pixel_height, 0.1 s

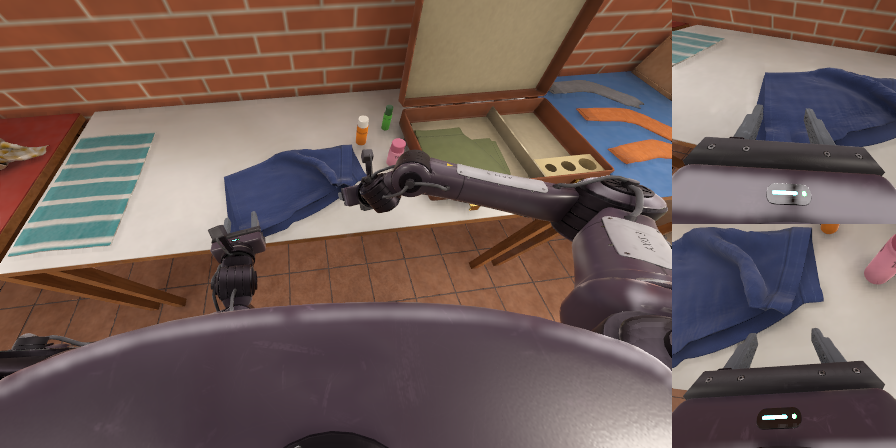R 58 545 411, -18 78 60, 96 1 28, 78. L -255 522 302, -27 34 90, 96 0 29, 59. Base. Camera 612, 0 87 48, 100 0 0

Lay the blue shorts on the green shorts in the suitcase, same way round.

R353190078491500496500 L240219089 B500500500
